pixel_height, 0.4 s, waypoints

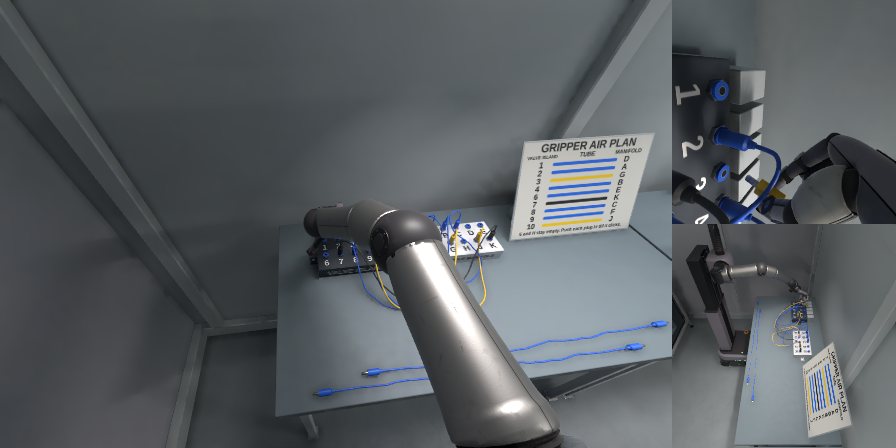R 44 574 557, 68 71 20, -28 0 96, 4, tips 14 27 104, 13 49 105, 6 38 53, -8 36 47. Base. Camera 679, 0 72 70, 100 0 0

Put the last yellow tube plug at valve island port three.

R350223104500500484496t499505499i500495498m500500501r500500501
